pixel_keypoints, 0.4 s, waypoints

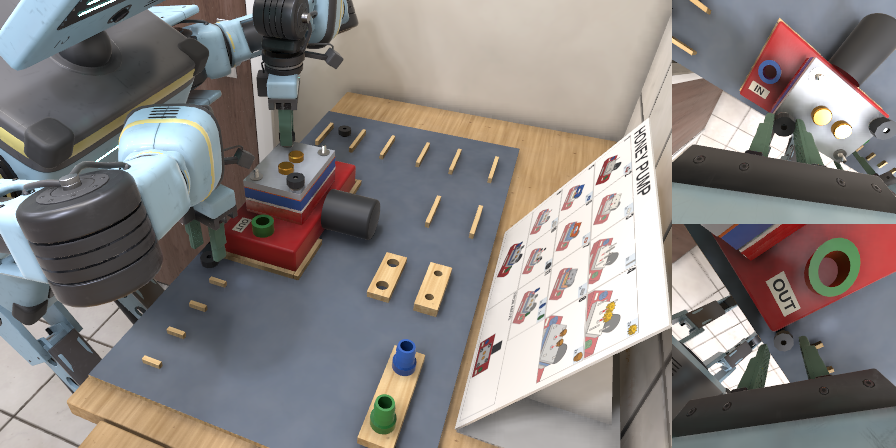R -207 36 880, -1 78 62, 80 38 -46, 42. L -88 -162 977, -2 79 62, 0 62 -79, 28. Base. Camera 626, 1 -78 -62

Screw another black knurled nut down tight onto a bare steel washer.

R361439500 L446268500440369509459360491 B500500500
